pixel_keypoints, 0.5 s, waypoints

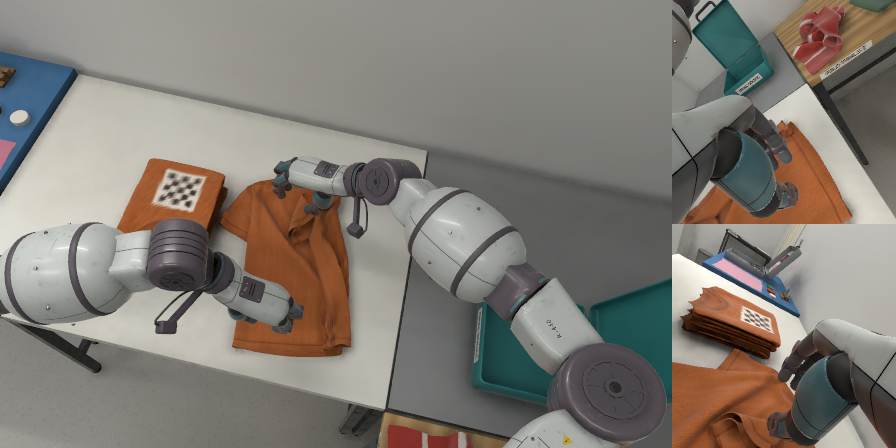R -80 -51 1044, -32 33 89, -80 -59 -7, 42, tips 21 28 153, 30 90 154, 6 90 154. L -129 175 918, -6 41 91, -99 -17 1, 27, tips 21 -34 153, 30 -81 154, 6 -82 154. Base. Camera 986, 7 -47 -88

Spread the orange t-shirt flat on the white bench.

R477440489474489489456459498t500504500i500496500m500496500 L466635507455648510477652511t500500500i500500500m500500500 B500500500
